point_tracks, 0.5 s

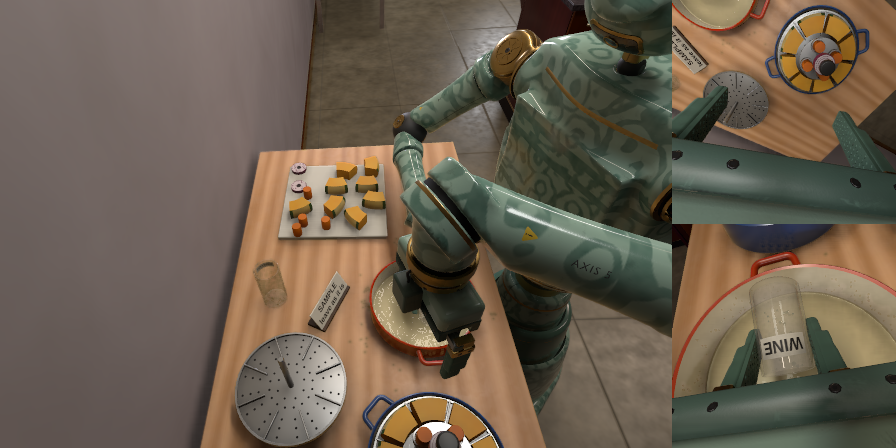R 202 186 904, 3 99 -11, -100 3 4, 45. L 115 126 513, 6 66 74, 30 70 -65, 110. Base. Camera 867, -7 -66 -75
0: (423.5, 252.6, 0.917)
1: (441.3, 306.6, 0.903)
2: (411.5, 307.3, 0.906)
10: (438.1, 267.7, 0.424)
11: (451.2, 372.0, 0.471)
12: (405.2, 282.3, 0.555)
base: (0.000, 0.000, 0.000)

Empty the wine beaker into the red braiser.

0: (425.5, 255.7, 0.890)
1: (439.9, 308.8, 0.902)
2: (413.3, 309.7, 0.904)
10: (438.2, 267.6, 0.424)
11: (451.3, 371.9, 0.471)
12: (405.3, 282.3, 0.555)
